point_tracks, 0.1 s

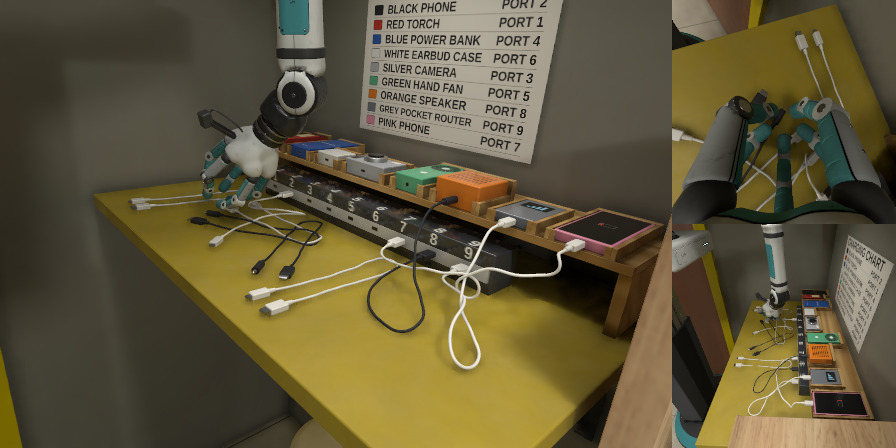R -215 -59 861, -64 60 47, 56 -5 83, 33, tips 0 -24 147, 23 -7 146, 15 20 146, -14 19 147, -23 -8 146. Base. Camera 300, 5 -94 -34
0: (255.5, 146.9, 0.804)
1: (207.9, 191.0, 0.839)
2: (229.7, 191.1, 0.883)
3: (0.000, -0.024, 0.147)
4: (0.023, -0.007, 0.146)
5: (0.015, 0.020, 0.146)
6: (-0.014, 0.019, 0.147)
7: (-0.023, -0.008, 0.146)
base: (0.000, 0.000, 0.000)

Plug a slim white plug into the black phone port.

0: (252.7, 149.2, 0.799)
1: (206.3, 192.5, 0.840)
2: (229.6, 193.0, 0.881)
3: (0.000, -0.025, 0.147)
7: (-0.023, -0.007, 0.146)
